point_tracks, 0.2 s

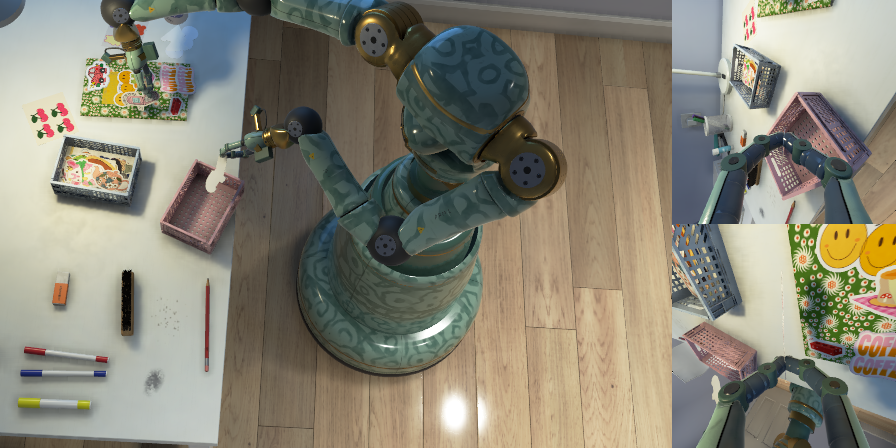R -355 -249 1809, 19 78 59, 9 -61 79, 0, tips 0 -2 96, 0 3 96. L -202 -126 1737, -84 26 48, 53 18 83, 0, tips 0 3 95, 0 -3 96. Camera 1669, 11 -39 -91
0: (128.0, 34.7, 1.739)
1: (147.0, 94.3, 1.802)
2: (149.5, 89.0, 1.817)
3: (0.000, -0.002, 0.096)
4: (0.000, 0.003, 0.096)
10: (277.8, 134.0, 1.679)
11: (227.8, 155.2, 1.745)
12: (220.9, 152.5, 1.729)
13: (0.000, 0.003, 0.095)
14: (0.000, -0.003, 0.096)

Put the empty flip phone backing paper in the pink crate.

0: (128.1, 34.6, 1.739)
1: (147.1, 94.2, 1.802)
2: (149.6, 88.9, 1.817)
3: (0.000, 0.014, 0.085)
4: (0.000, -0.020, 0.079)
10: (263.0, 137.0, 1.664)
11: (218.2, 166.1, 1.733)
12: (210.6, 164.4, 1.717)
13: (0.000, -0.009, 0.088)
14: (0.000, 0.013, 0.087)
